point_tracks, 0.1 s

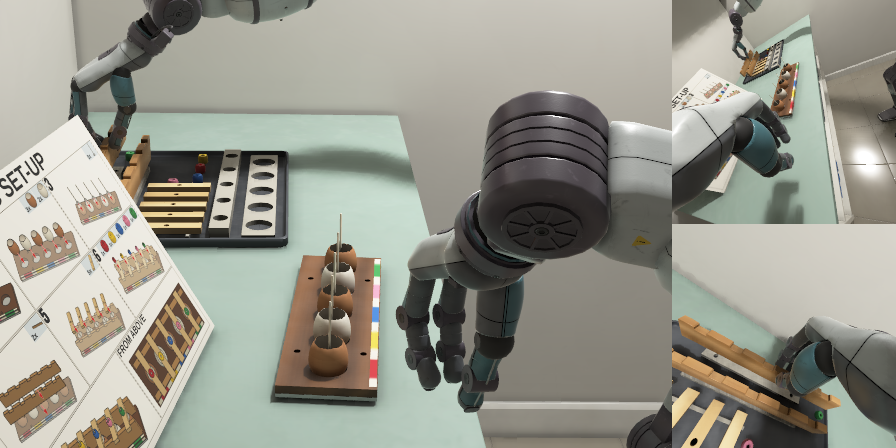R -382 -141 1548, -2 92 38, -100 0 -5, 6, tips 21 45 153, 33 72 155, 8 72 154. L 103 129 786, -1 92 39, 41 36 -84, 20, tips 21 -38 153, 30 -78 155, 6 -78 154. Base. Camera 559, 2 -92 -38
0: (99.8, 66.7, 1.502)
1: (113.2, 138.2, 1.549)
2: (97.2, 138.0, 1.547)
3: (0.021, 0.045, 0.153)
4: (0.033, 0.072, 0.155)
5: (0.008, 0.072, 0.154)
10: (466.6, 245.8, 0.740)
11: (469.5, 387.4, 0.769)
12: (445.1, 364.1, 0.803)
13: (0.021, -0.038, 0.153)
14: (0.030, -0.078, 0.155)
15: (0.006, -0.078, 0.154)
base: (0.000, 0.000, 0.000)

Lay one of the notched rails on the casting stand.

0: (100.1, 44.6, 1.483)
1: (111.9, 117.6, 1.529)
2: (99.6, 117.6, 1.528)
3: (0.024, 0.067, 0.144)
4: (0.031, 0.060, 0.151)
5: (0.008, 0.061, 0.149)
10: (467.4, 245.8, 0.740)
11: (470.5, 387.5, 0.769)
12: (445.8, 364.0, 0.803)
